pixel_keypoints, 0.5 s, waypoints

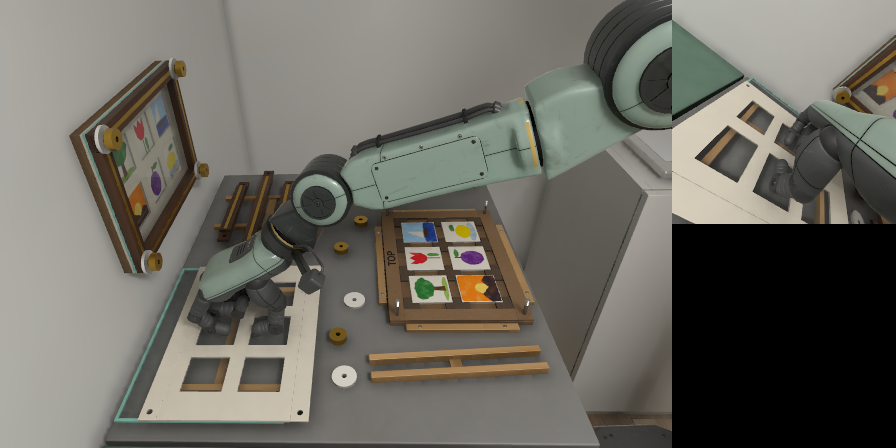R -133 156 676, 1 81 58, -100 -1 3, 15, tips 22 32 129, 23 80 131, 8 52 90, -13 48 80. Base. Camera 1306, -4 -81 -58

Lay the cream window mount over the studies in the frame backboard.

R395567501416662501398661501t500505500i500494500m500500500r500501500 B500500500
